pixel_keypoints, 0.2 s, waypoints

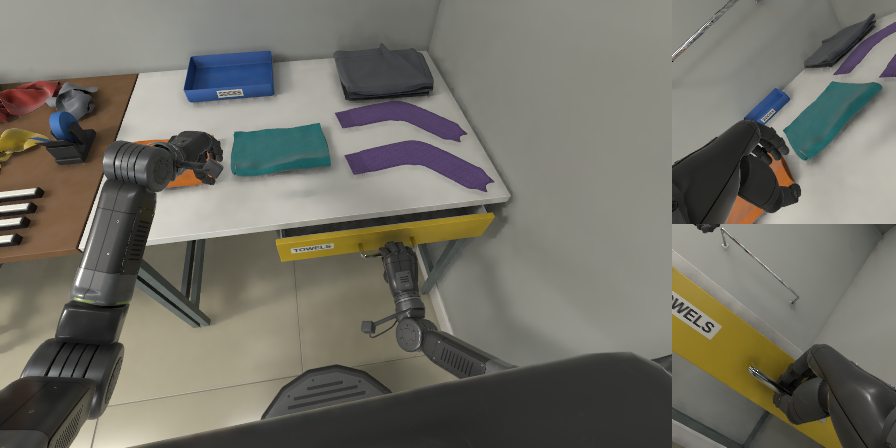R 125 73 809, -12 -36 92, -10 -92 -37, 0, tips 15 39 123, 21 51 125, 5 50 124, -12 53 122, -28 54 110. L -271 -123 693, 2 32 95, -9 95 -31, 42, tips 15 -18 125, 21 -75 125, 4 -75 125, -13 -76 122, -27 -78 109. Base. Head -10 56. Camera 1433, 0 -55 -83

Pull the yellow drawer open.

R565592478549560481549549481t505537479i498478488m500494497r500496498l502495499 L353369499375434499381397499t500500500m500500500r500500500l500500500 B499500500 E502500
